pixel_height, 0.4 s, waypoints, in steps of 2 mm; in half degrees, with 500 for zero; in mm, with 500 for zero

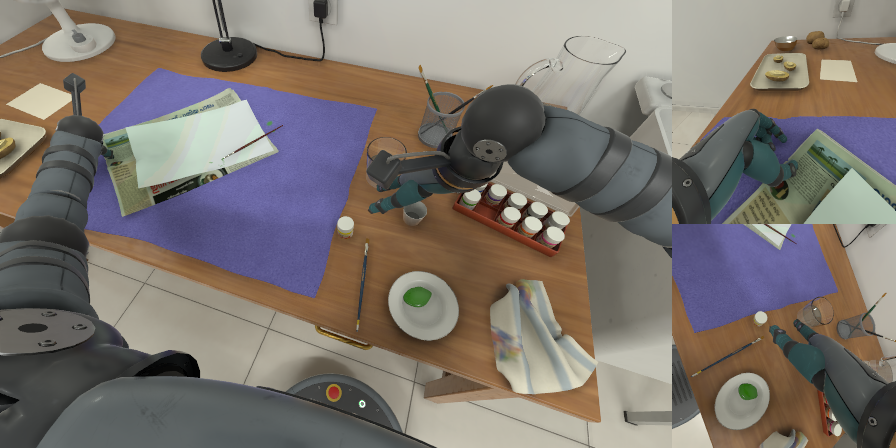R 124 396 233, 13 93 -34, -26 36 90, 48, tips 69 88 87, 35 146 93, 6 155 100, -23 148 93, -49 124 82. L -550 516 500, -6 85 52, 99 0 13, 19, tips 17 -24 124, 16 -72 125, 6 -44 72, -10 -40 64, -21 -39 58. Camera 1280, 0 85 53, 100 0 0

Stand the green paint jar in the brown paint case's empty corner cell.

R417229442t500500500i500499501m500502498l500500500 L099157381499500500528t497520501i500485500m500500502r500500501l500500501
